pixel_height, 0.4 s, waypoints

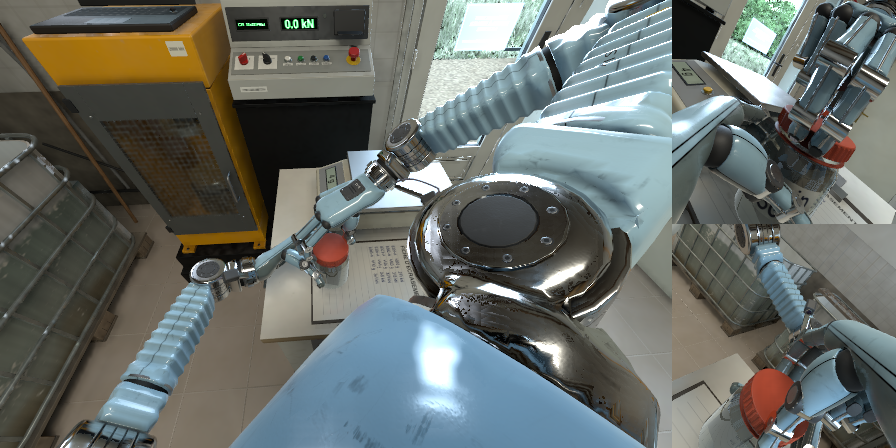R -10 428 304, -1 100 -2, -91 -2 -42, 74, tips 16 43 128, 25 133 128, 7 134 127, -10 65 58, -22 63 51. L -16 493 302, 84 34 -42, -47 9 -88, 79, tips 16 -40 128, 24 -136 128, 6 -134 128, -12 -131 123, -28 -134 107. Camera 582, 0 76 65, 100 0 0

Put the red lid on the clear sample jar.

R331246154500546501485t500502500i500498500m500498500r500500500l501499499 L328262090501500500485t501485501i499518501m500508500r501504500l500500500
